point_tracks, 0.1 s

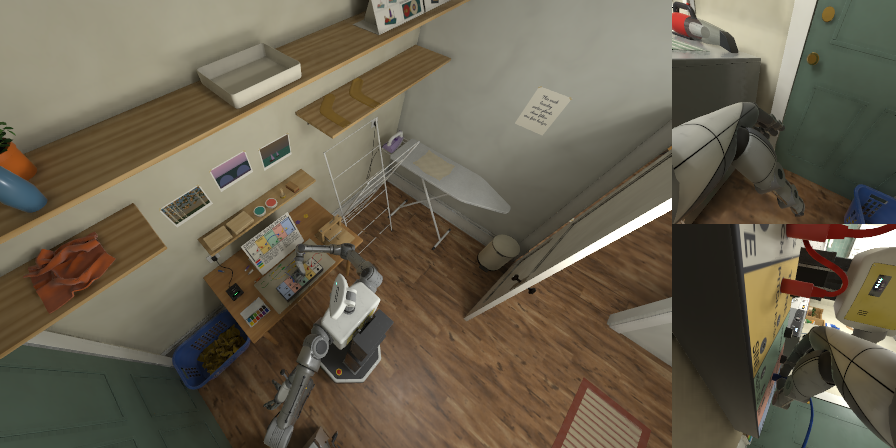R -303 411 1852, -62 78 2, 71 57 -41, 0, tips 18 41 122, 19 60 124, 7 49 68, -11 46 60. L -388 989 1509, -75 29 59, 14 -80 58, 104, tips 9 10 133, 25 -112 135, 6 -113 135, -11 -113 131. Base. Camera 2603, 0 -55 -84
0: (303.1, 267.2, 1.849)
1: (291.9, 279.3, 1.856)
2: (293.7, 281.1, 1.848)
3: (0.018, 0.041, 0.122)
4: (0.019, 0.060, 0.124)
5: (0.007, 0.049, 0.068)
6: (-0.011, 0.046, 0.060)
10: (281.5, 394.1, 1.437)
11: (271.7, 379.8, 1.544)
12: (265.5, 404.8, 1.473)
13: (0.009, 0.010, 0.133)
14: (0.025, -0.112, 0.135)
15: (0.006, -0.113, 0.135)
16: (-0.011, -0.113, 0.131)
base: (0.000, 0.000, 0.000)

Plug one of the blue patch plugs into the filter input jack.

0: (303.2, 267.6, 1.857)
1: (292.1, 279.7, 1.865)
2: (293.9, 281.5, 1.856)
3: (0.021, 0.068, 0.108)
4: (0.024, 0.036, 0.109)
6: (-0.011, 0.046, 0.061)
10: (281.4, 394.0, 1.438)
11: (271.6, 379.7, 1.545)
12: (265.4, 404.7, 1.473)
